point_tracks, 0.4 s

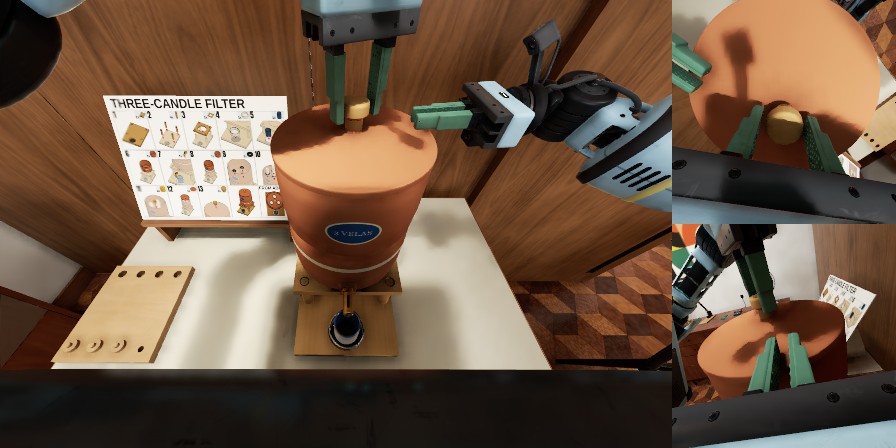R 127 -157 331, -100 5 3, -2 -77 63, 12. L 25 -151 290, -1 63 78, -87 37 -31, 45. Base. Head 0 51. Camera 557, 0 -63 -78
0: (503.7, 111.3, 0.327)
1: (423.7, 122.0, 0.321)
2: (418.0, 111.7, 0.341)
10: (364.5, -34.5, 0.197)
11: (332.6, 112.0, 0.280)
12: (374.9, 101.3, 0.300)
base: (0.000, 0.000, 0.000)
head: (0.002, 0.887)

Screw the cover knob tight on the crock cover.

0: (502.5, 112.5, 0.329)
1: (422.7, 123.9, 0.323)
2: (417.1, 113.6, 0.343)
10: (364.3, -34.2, 0.198)
11: (351.1, 118.2, 0.271)
12: (357.3, 96.0, 0.311)
